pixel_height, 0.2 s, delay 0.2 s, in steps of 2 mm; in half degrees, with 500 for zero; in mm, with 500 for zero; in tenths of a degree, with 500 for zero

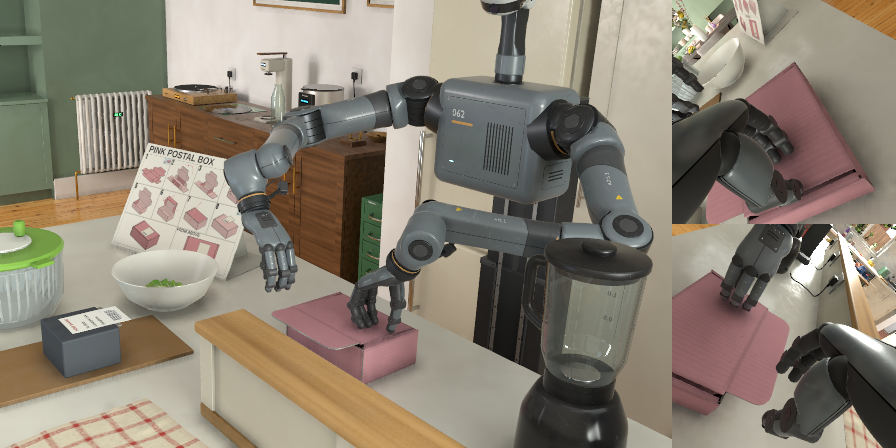R -99 571 1408, -1 100 0, 55 1 -83, 45, tips 17 16 123, 26 77 124, 6 78 124, -15 78 121. L 111 633 1351, 3 100 -4, 74 -5 -67, 30, tips 17 -23 124, 26 -70 125, 6 -69 124, -15 -71 121. Base. Camera 1644, 1 31 95, 100 -4 0

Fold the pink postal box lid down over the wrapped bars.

R297297529502496501499t500500500i500500500r500500500 L380322505500500500501t500500499i500501500m500500501r500500500 B500500500
